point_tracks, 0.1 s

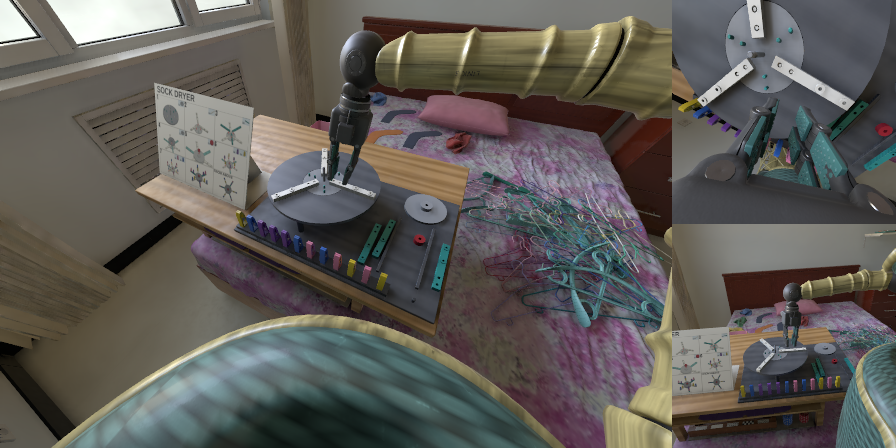R 12 -131 565, -17 71 68, 94 32 -10, 26. Camera 523, 0 -65 -76
0: (349.8, 122.7, 0.483)
1: (331.1, 168.4, 0.567)
2: (348.2, 173.7, 0.563)

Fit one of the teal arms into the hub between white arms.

0: (365.0, 130.0, 0.470)
1: (343.4, 177.7, 0.548)
2: (363.8, 179.4, 0.556)
